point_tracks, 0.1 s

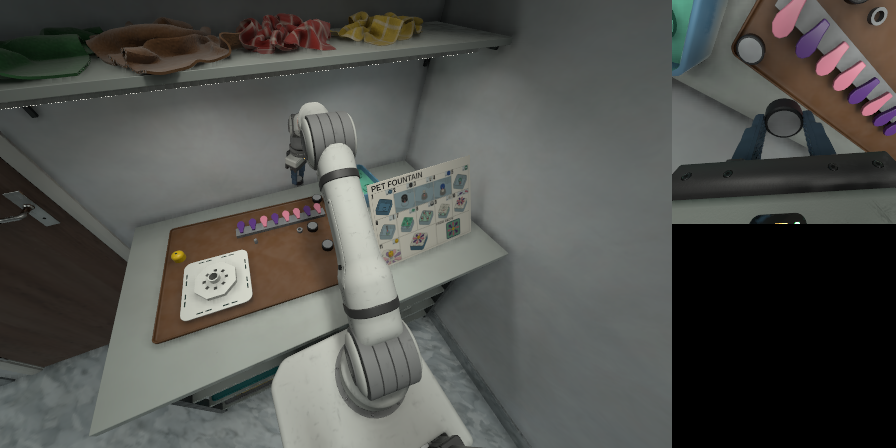R -154 -186 933, -16 61 78, -43 66 -61, 41. Base. Camera 707, 0 -67 -74
0: (298.0, 151.7, 0.840)
1: (300.9, 172.9, 0.952)
2: (292.8, 181.1, 0.915)
base: (0.000, 0.000, 0.000)

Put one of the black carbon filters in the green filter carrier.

0: (314.9, 146.0, 0.858)
1: (315.8, 167.6, 0.969)
2: (308.9, 175.3, 0.933)
